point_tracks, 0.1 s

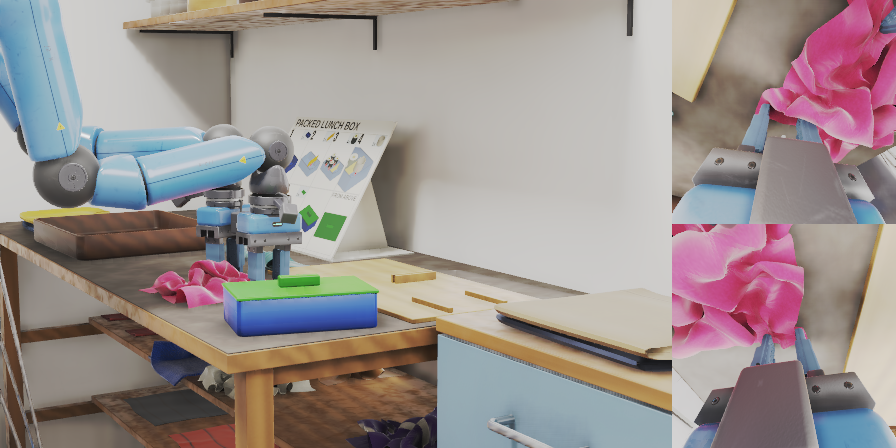R -108 104 1754, -2 99 11, 83 -5 55, 32. L -189 90 1873, 0 99 13, -54 11 -83, 40. Base. Camera 344, -1 -99 -13
0: (268.5, 213.7, 1.741)
1: (253.5, 289.4, 1.740)
2: (281.3, 286.8, 1.769)
10: (223.7, 206.2, 1.858)
11: (213.7, 278.5, 1.848)
12: (235.9, 273.2, 1.898)
base: (0.000, 0.000, 0.000)

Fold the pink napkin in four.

0: (268.1, 215.8, 1.741)
1: (253.5, 291.2, 1.741)
2: (279.2, 289.2, 1.767)
10: (223.9, 207.5, 1.858)
11: (214.6, 279.6, 1.850)
12: (235.3, 274.7, 1.897)
